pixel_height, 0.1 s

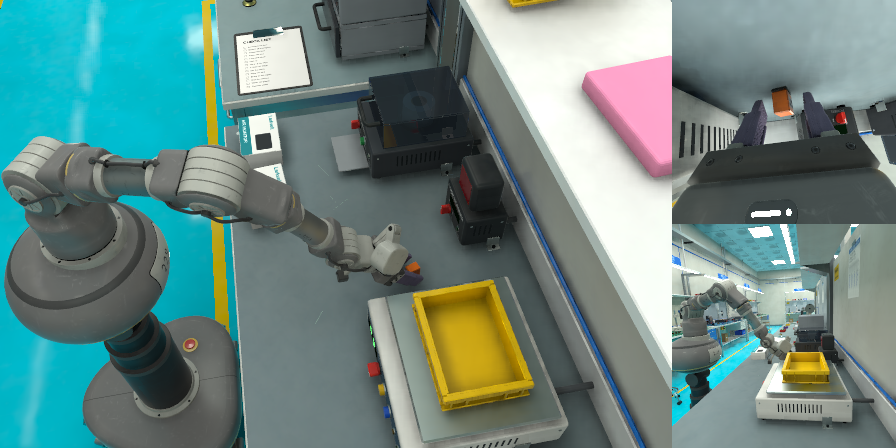R 109 1111 748, 66 72 23, -33 -1 94, 52. Camera 1141, -4 78 62, 100 5 0

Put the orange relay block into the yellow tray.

R412269022500500500500
